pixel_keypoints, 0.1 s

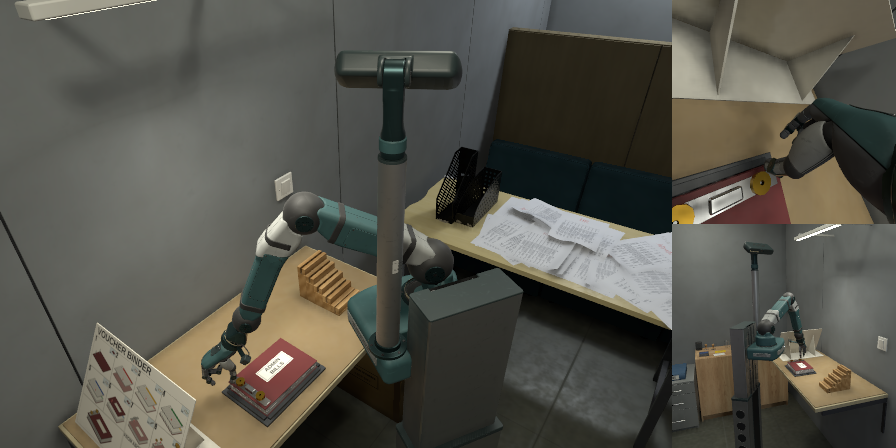R -322 442 1381, 11 83 54, -99 13 1, 25, tips 16 19 124, 15 75 125, 6 44 74. Base. Camera 1188, -4 -84 -54

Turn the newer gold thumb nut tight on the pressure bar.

R391681506408723506395726506t499500500i500500500m500500500 B500500500
